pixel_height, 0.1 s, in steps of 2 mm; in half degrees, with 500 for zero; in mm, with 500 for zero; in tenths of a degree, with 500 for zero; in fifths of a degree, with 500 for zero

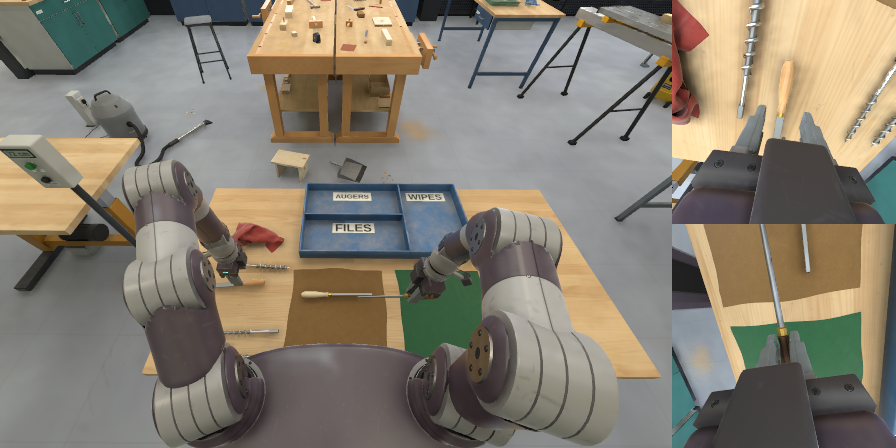R 227 745 314, -26 96 -11, -2 11 99, 19. L -317 790 402, 1 100 0, 6 0 -100, 50. Base. Head 0 52. Camera 1668, 0 79 61, 100 0 0

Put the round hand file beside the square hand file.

R412294461500500500481 L233273439500499501500 B500500500
